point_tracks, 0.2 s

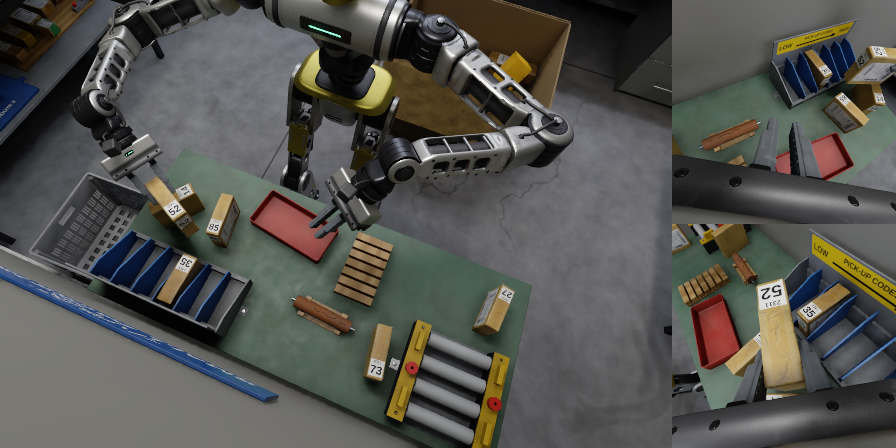R -387 -67 857, 46 78 43, -74 60 -29, 33. L -34 8 760, -68 56 47, -45 -83 33, 14. Base. Camera 987, 4 -39 -92
0: (123.3, 146.4, 0.805)
1: (171.2, 186.1, 0.865)
2: (150.2, 200.0, 0.850)
10: (361.1, 190.7, 0.704)
11: (314.0, 220.1, 0.766)
12: (321.6, 234.5, 0.755)
base: (0.000, 0.000, 0.000)

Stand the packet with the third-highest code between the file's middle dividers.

0: (123.3, 146.1, 0.805)
1: (170.3, 186.5, 0.864)
2: (151.1, 199.1, 0.850)
10: (361.2, 190.3, 0.704)
11: (314.1, 219.8, 0.766)
12: (321.7, 234.2, 0.755)
base: (0.009, -0.001, -0.113)
